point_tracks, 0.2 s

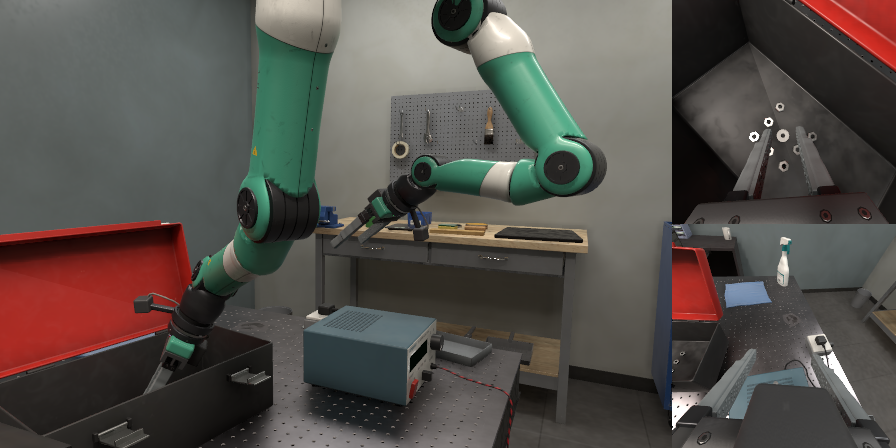R 31 34 1034, -60 54 59, 66 -8 75, 80. L -314 296 799, -50 86 11, -19 -23 95, 34. Base. Camera 442, 0 -99 -11
0: (386.9, 207.8, 0.963)
1: (334.2, 241.5, 0.997)
2: (364.0, 236.5, 1.072)
10: (179.6, 341.4, 0.786)
11: (148.7, 392.3, 0.825)
12: (142.5, 411.4, 0.773)
base: (0.000, 0.000, 0.000)

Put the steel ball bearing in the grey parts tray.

0: (386.9, 207.8, 0.963)
1: (334.2, 241.6, 0.997)
2: (364.0, 236.5, 1.071)
10: (179.5, 341.9, 0.786)
11: (148.7, 392.9, 0.825)
12: (142.5, 412.0, 0.774)
